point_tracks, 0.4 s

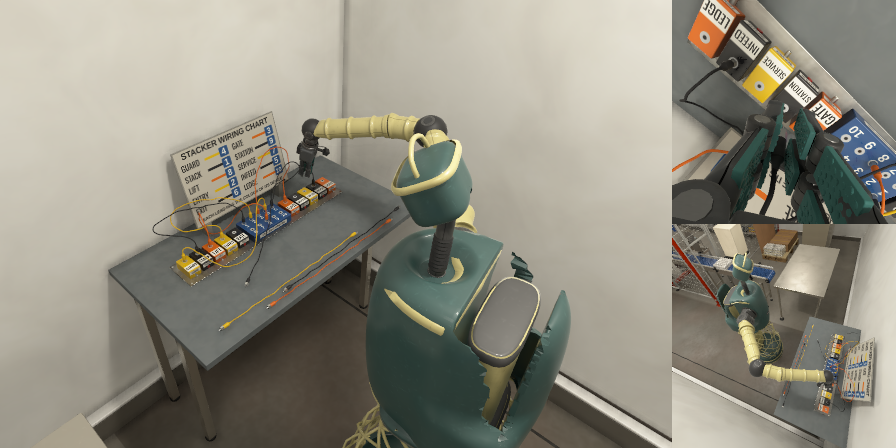R -131 -230 2113, -17 62 77, -31 70 -64, 14. Base. Camera 2212, 1 -78 -63
0: (308.0, 149.2, 2.021)
1: (305.9, 167.3, 2.124)
2: (303.2, 172.2, 2.102)
base: (0.000, 0.000, 0.000)

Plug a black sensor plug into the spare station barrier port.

0: (305.6, 160.8, 2.075)
1: (301.1, 177.4, 2.176)
2: (297.1, 180.2, 2.160)
